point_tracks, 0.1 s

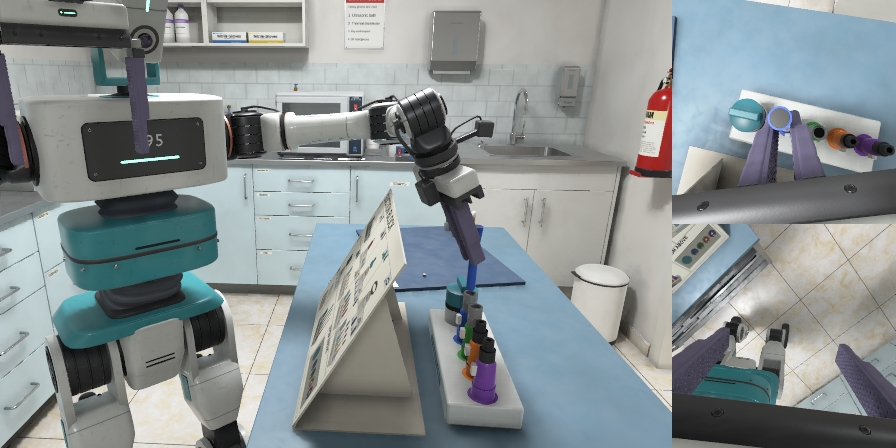R -311 -93 592, -1 95 30, -78 18 -59, 128. L 231 50 814, 40 83 38, 28 29 -92, 14. Base. Camera 495, 1 -95 -30
0: (66.9, 43.3, 0.556)
1: (143.8, 142.5, 0.636)
2: (11.1, 153.0, 0.548)
10: (449.1, 191.9, 0.768)
11: (477.0, 256.2, 0.799)
12: (466.0, 249.3, 0.830)
base: (0.000, 0.000, 0.000)

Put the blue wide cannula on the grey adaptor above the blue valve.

0: (66.8, 43.4, 0.556)
1: (143.8, 142.6, 0.636)
2: (11.1, 153.0, 0.548)
10: (449.8, 193.8, 0.769)
11: (475.3, 256.4, 0.806)
12: (468.9, 252.3, 0.824)
